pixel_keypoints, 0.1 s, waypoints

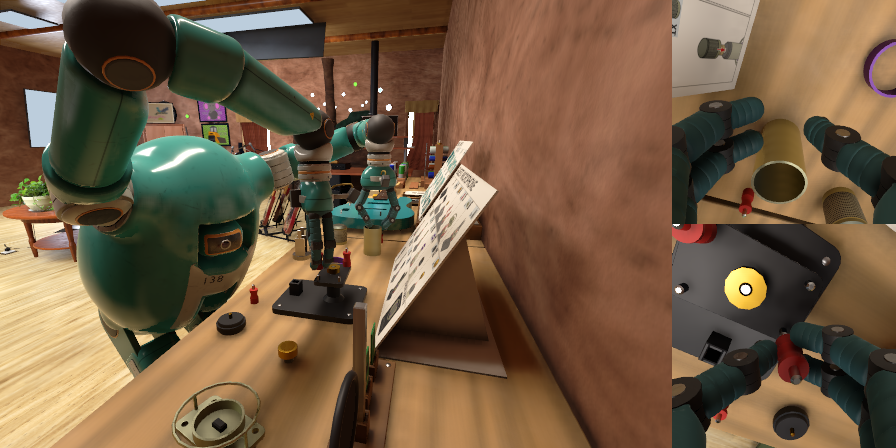R -34 66 607, 3 98 18, 31 17 -94, 7, tips 0 -12 145, 12 12 146, -12 12 146. L 109 -6 852, 0 97 25, -100 2 -5, 25, tips 0 21 145, 12 -20 147, -12 -21 146. Base. Camera 328, -1 -97 -26

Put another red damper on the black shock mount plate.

R479458501480551496483554506t500508497i500495498m500493497 L541427500534495500547495500t500500500i500500500m500501500 B500500500
